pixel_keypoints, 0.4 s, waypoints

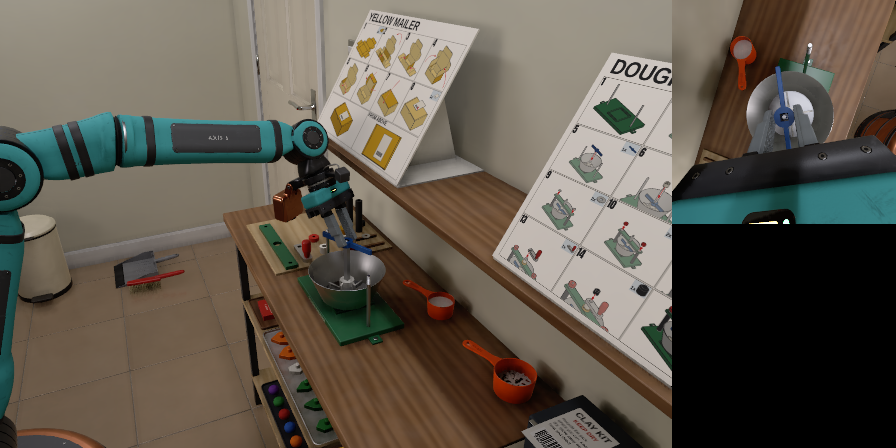R 21 31 1164, 40 91 13, -61 37 -70, 27. Base. Camera 722, -2 -89 -45

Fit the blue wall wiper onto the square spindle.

R487464512512535504506541520 B500500500
